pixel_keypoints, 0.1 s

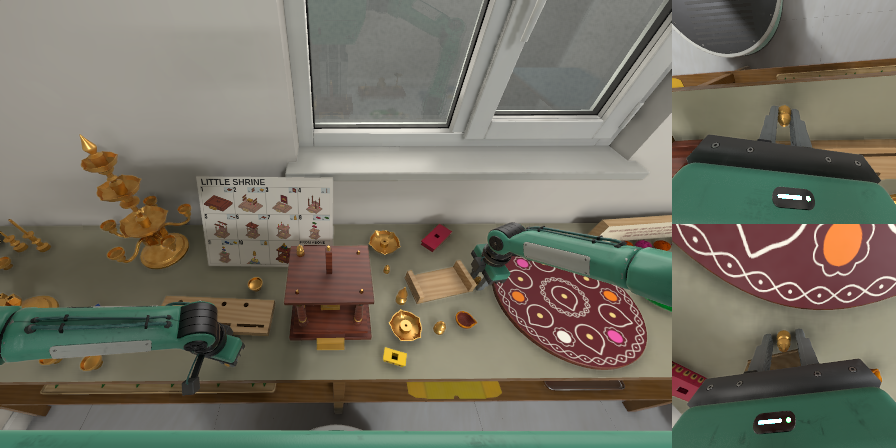R 444 179 869, -1 68 73, 13 73 -67, 34. L -269 339 689, 0 68 73, -97 -18 17, 18. Base. Head 0 47. Camera 770, 0 -68 -73

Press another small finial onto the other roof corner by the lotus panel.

R654551502637579489640588515 L376674501388699499396702503 B500500500 E500500
